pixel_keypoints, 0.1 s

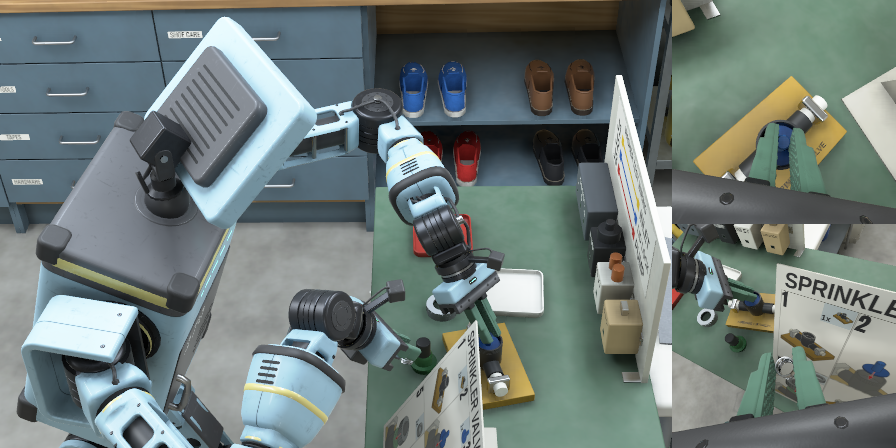R 108 188 1670, 61 30 73, 53 53 -66, 18. L 269 191 1917, 45 87 21, -70 49 -51, 12. Base. Camera 1501, -5 -76 -65

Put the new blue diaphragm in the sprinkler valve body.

R523655500565676496573687504 L618574506647666504654657500 B500500500
